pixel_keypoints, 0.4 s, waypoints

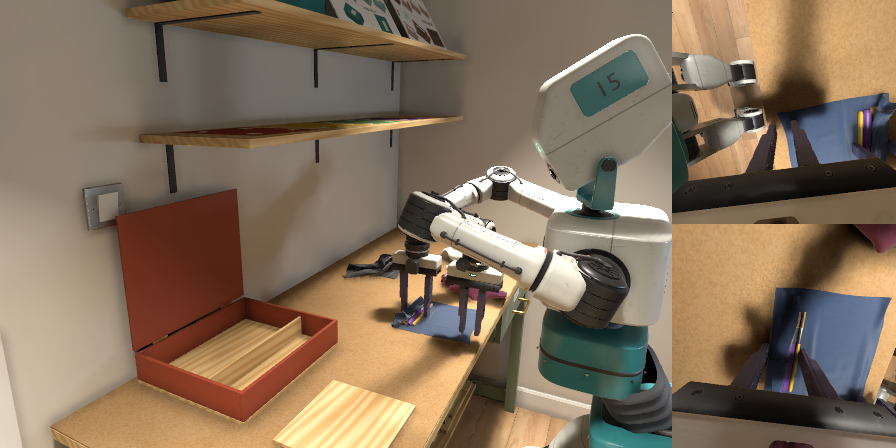R 227 245 1382, 1 97 24, 87 11 -49, 56. L 342 266 1233, -2 97 25, -87 -14 48, 27. Base. Camera 596, -1 -97 -25

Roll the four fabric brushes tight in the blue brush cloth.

R578567502565622500587629503 L636588500 B500500500
